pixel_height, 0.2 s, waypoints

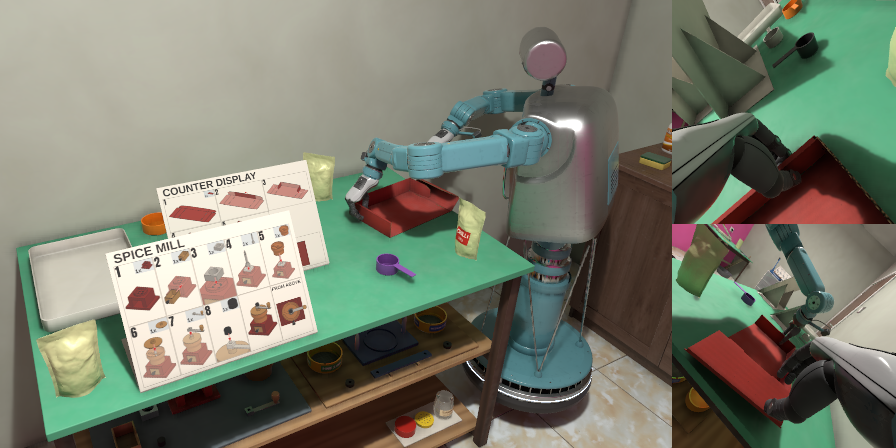R 342 834 1872, -21 97 -16, -75 -26 -60, 35, tips 15 22 125, 21 72 125, 4 72 125. L 91 912 1668, 14 98 12, 76 -18 63, 2, tips 15 -28 124, 21 -44 123, 4 -45 125. Base. Camera 936, 1 49 87, 100 -2 0

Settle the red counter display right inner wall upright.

R429174077488498514500t500501500 L358216018499500500498t503483495i499504498m500502498 B500500500
